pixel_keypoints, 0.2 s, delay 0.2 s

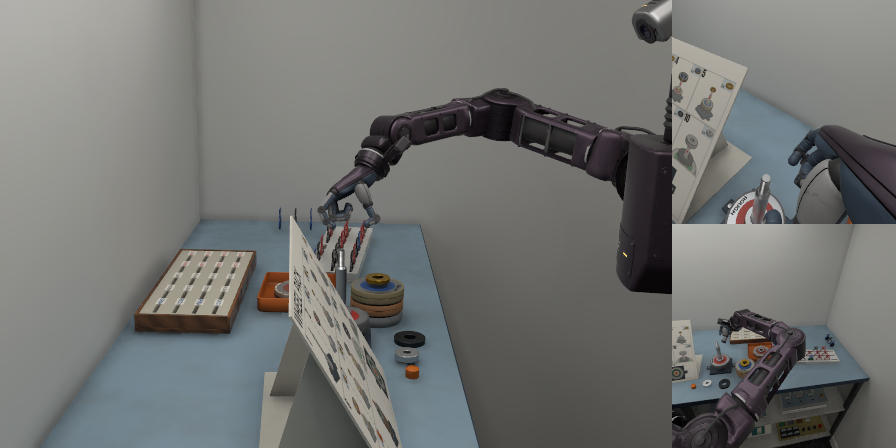R 25 10 1440, 9 97 -21, -97 4 -22, 31, tips 12 9 91, 13 70 92, 5 37 62, -8 33 55, -18 32 50. Base. Camera 1492, 2 -96 -26

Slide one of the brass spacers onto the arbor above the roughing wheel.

R536406556553500553522500559t501497503i500503503m500500499r500500500l500500500 B500500500
